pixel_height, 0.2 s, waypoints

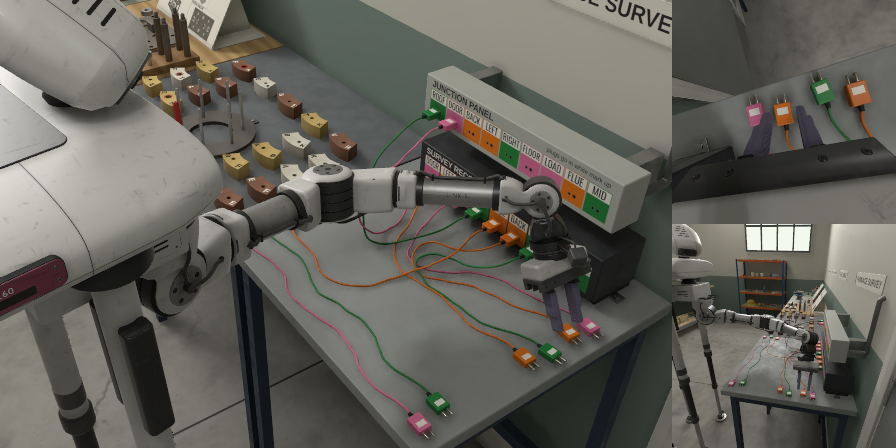R 403 909 925, 25 87 -42, -87 1 -50, 34. Base. Camera 941, 0 60 80, 100 0 0

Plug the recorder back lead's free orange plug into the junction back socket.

R564324019500500500500 B500500500
